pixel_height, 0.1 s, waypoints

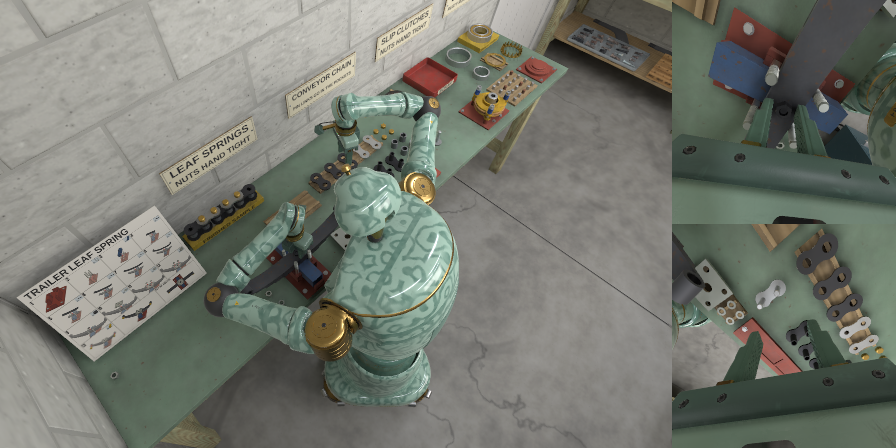R 32 1028 915, 0 100 0, -36 0 93, 55. L -127 1156 611, 0 100 0, 87 0 -50, 27. Base. Camera 1268, 0 85 53, 100 0 0

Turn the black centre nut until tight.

R344154240500499500500 L295251112500512500500 B500500500
